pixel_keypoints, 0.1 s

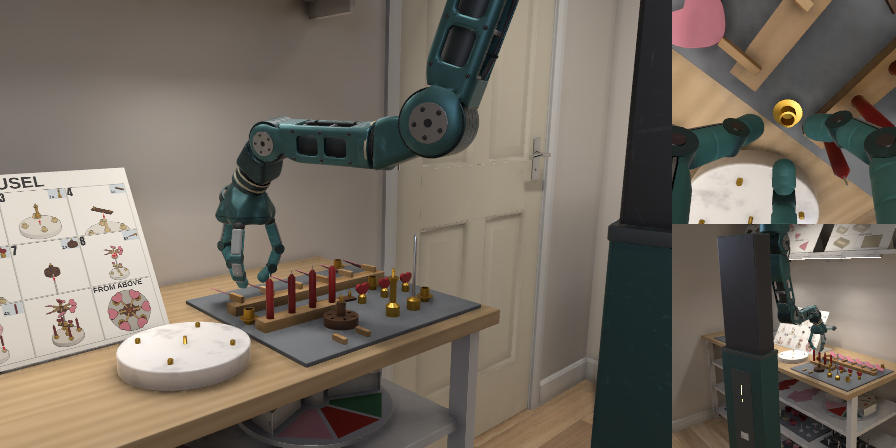R -151 87 1002, -1 98 19, 78 12 -61, 34, tips 0 -26 152, 22 13 152, -22 13 152. Base. Camera 1162, 0 -98 -18

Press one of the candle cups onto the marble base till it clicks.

R411490503401587505424598501t500500500i500500500m500500500 B500500500
